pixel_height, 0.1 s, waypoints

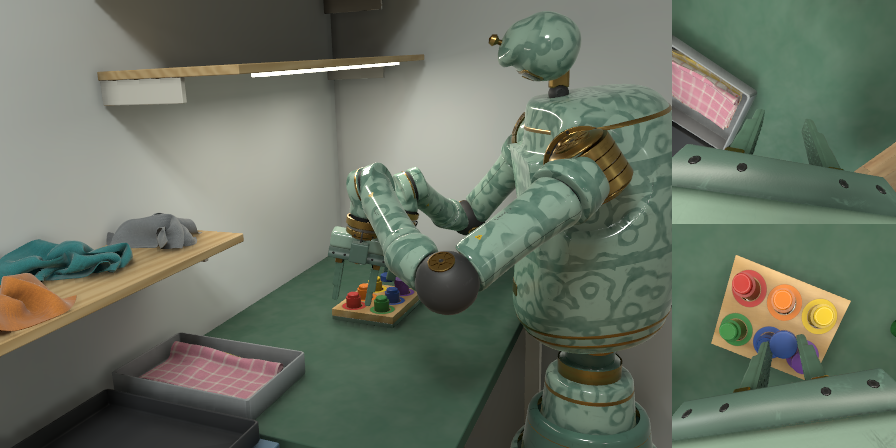R 100 491 1497, -26 96 -3, -11 0 99, 34. L 8 429 1180, -21 98 2, 97 21 -12, 51. Base. Camera 579, -1 24 97, 100 5 0

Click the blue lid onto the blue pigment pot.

R392277083499500500466 L351295150500501499500 B500499500
